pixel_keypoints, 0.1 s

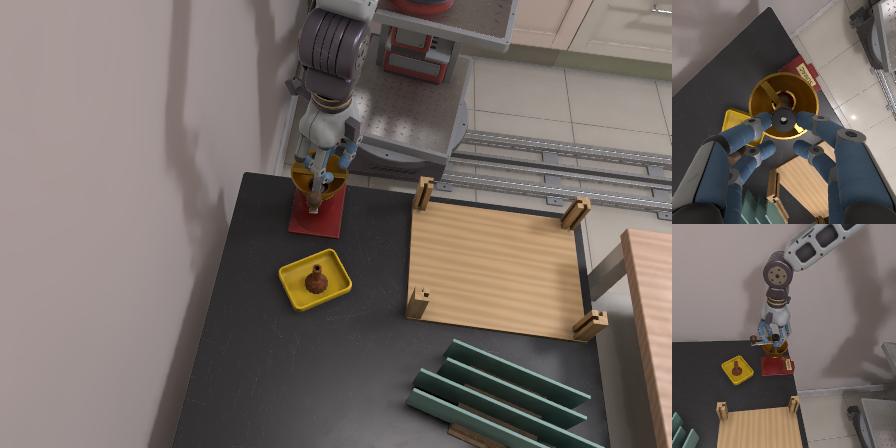R -14 -104 936, -5 52 85, 66 -62 42, 25, tips 19 -20 147, 18 21 147, -18 18 146, -18 -18 147. Base. Camera 929, 6 -52 -85

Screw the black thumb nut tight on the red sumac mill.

R490338498477416503496407492t500509497i500491497m500493497r500507497
